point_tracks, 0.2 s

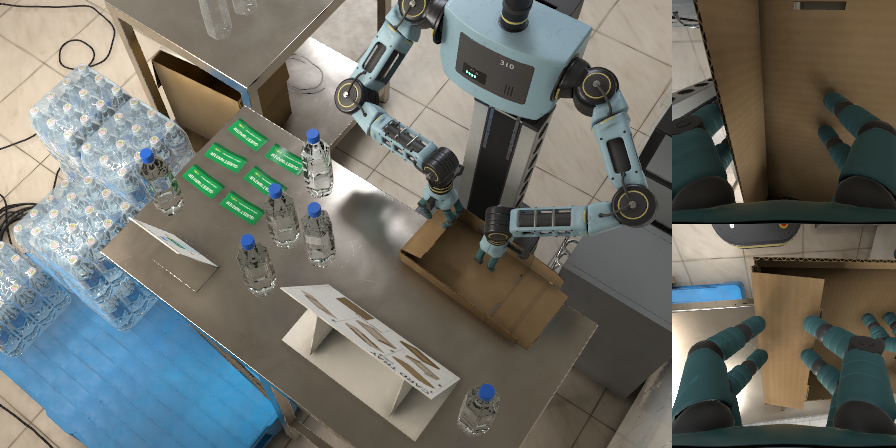R 278 -25 1981, 13 53 84, 76 49 -42, 33, tips 19 -24 131, 19 25 131, -19 25 131, -19 -25 131. L 424 73 1994, 16 34 93, -62 77 -17, 73, tips 19 44 132, 19 -46 131, -19 -46 131, -19 44 132. Base. Camera 1840, -5 -47 -88
0: (439.8, 188.0, 1.880)
1: (432.0, 208.8, 1.992)
2: (448.6, 218.5, 1.970)
3: (0.019, -0.024, 0.131)
4: (0.019, 0.025, 0.131)
5: (-0.019, 0.025, 0.131)
6: (-0.019, -0.025, 0.131)
10: (496.4, 235.9, 1.883)
11: (484.5, 264.2, 1.986)
12: (504.9, 237.0, 2.002)
13: (0.019, 0.044, 0.132)
14: (0.019, -0.046, 0.131)
15: (-0.019, -0.046, 0.131)
16: (-0.019, 0.044, 0.132)
base: (0.000, 0.000, 0.000)

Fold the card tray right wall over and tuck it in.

0: (439.5, 189.0, 1.880)
1: (431.3, 209.3, 1.993)
2: (448.8, 219.6, 1.970)
3: (0.019, -0.027, 0.131)
4: (0.019, 0.027, 0.131)
5: (-0.019, 0.028, 0.131)
6: (-0.019, -0.027, 0.131)
10: (495.1, 239.2, 1.891)
11: (483.5, 266.8, 1.996)
12: (505.6, 237.3, 2.010)
13: (0.019, 0.052, 0.132)
14: (0.019, -0.046, 0.132)
15: (-0.019, -0.045, 0.132)
16: (-0.019, 0.050, 0.132)
